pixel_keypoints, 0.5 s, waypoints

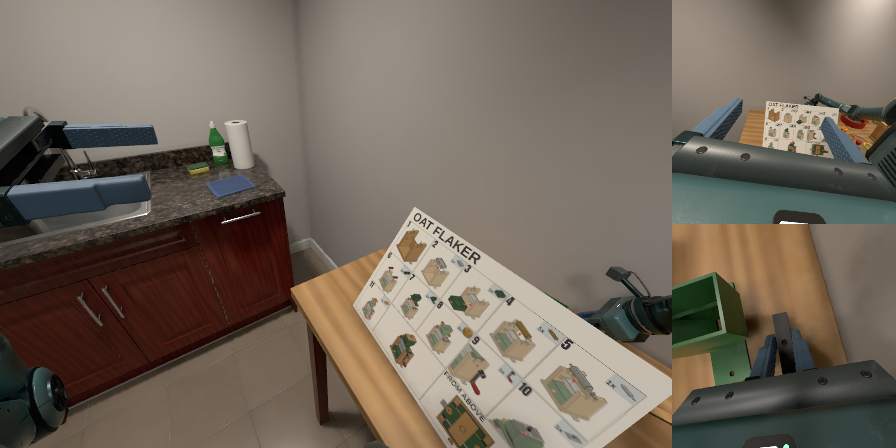R 559 233 610, -29 41 86, 87 -27 42, 23. L -190 -63 245, 90 -18 40, 43 60 -68, 110. Base. Camera 1436, 0 -83 -56

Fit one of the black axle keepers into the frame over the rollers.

R802628484733640494737635479 L127419500 B500500500
